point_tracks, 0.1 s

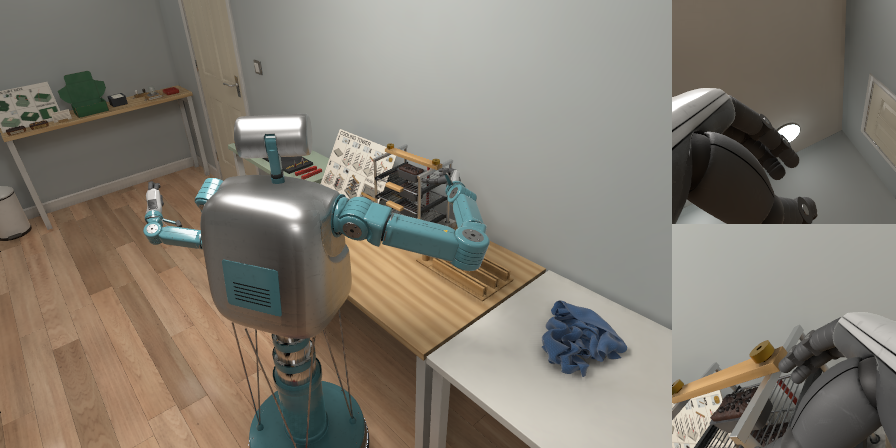R 351 -171 1680, -63 -17 76, 75 -41 52, 76, tips 15 1 125, 21 92 126, 4 92 125. L -721 -130 1912, -19 -34 92, 16 91 37, 28, tips 15 -25 124, 21 -68 125, 4 -68 125. Base. Camera 1871, -8 -85 -52
0: (461.0, 178.4, 1.589)
1: (424.3, 180.1, 1.655)
2: (441.6, 170.6, 1.705)
3: (0.015, 0.001, 0.125)
4: (0.021, 0.092, 0.126)
5: (0.004, 0.092, 0.125)
10: (152.8, 199.8, 1.802)
11: (159.5, 196.5, 1.921)
12: (156.0, 185.5, 1.903)
13: (0.015, -0.025, 0.124)
14: (0.021, -0.068, 0.125)
15: (0.004, -0.068, 0.125)
base: (0.000, 0.000, 0.000)

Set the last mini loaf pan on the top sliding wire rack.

0: (464.5, 180.3, 1.565)
1: (427.2, 182.0, 1.631)
2: (444.5, 172.3, 1.681)
3: (0.015, 0.001, 0.124)
4: (0.021, 0.093, 0.126)
10: (152.8, 199.8, 1.802)
11: (159.5, 196.6, 1.922)
12: (155.9, 185.4, 1.904)
